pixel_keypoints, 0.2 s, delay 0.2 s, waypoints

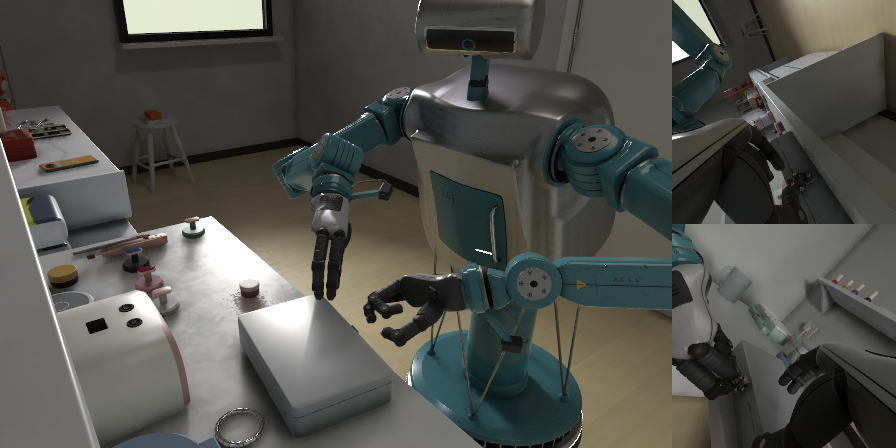R -7 90 745, -5 100 4, -13 3 -99, 63, tips 15 8 124, 21 86 125, 4 86 125. L 51 146 709, -83 51 -24, 46 36 -81, 13, tips 17 -27 107, 17 -67 108, 6 -44 74. Camera 463, 0 -91 -41

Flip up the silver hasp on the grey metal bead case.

R501510502500624498493641504t500500500i500500500m500500500 L581611510520689506507668511t500500500i500500500m500500500
